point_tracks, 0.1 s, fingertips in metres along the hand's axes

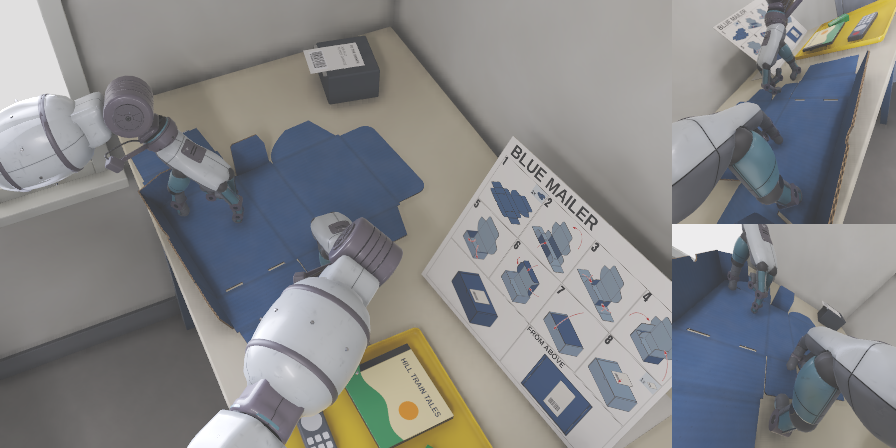R -11 78 1396, -3 56 83, -24 -81 54, 29, tips 24 24 133, 24 93 135, 8 54 93. L -232 -23 1463, 1 63 77, -99 -13 11, 54, tips 21 -7 153, 22 -109 154, 8 -54 93. Base. Camera 1141, 0 -63 -77
0: (330.4, 229.7, 1.296)
1: (332.1, 279.2, 1.382)
2: (325.7, 255.6, 1.409)
3 thumb: (0.024, 0.024, 0.133)
4 index: (0.024, 0.093, 0.135)
5 middle: (0.008, 0.054, 0.093)
10: (200.2, 165.4, 1.370)
11: (189.8, 207.8, 1.467)
12: (228.8, 212.9, 1.458)
13 thumb: (0.021, -0.007, 0.153)
14 index: (0.022, -0.109, 0.154)
15 middle: (0.008, -0.054, 0.093)
base: (0.000, 0.000, 0.000)

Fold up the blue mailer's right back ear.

0: (330.4, 230.3, 1.297)
1: (332.1, 279.8, 1.383)
2: (325.6, 256.2, 1.410)
10: (200.7, 170.4, 1.378)
11: (190.6, 212.3, 1.475)
12: (228.9, 217.3, 1.467)
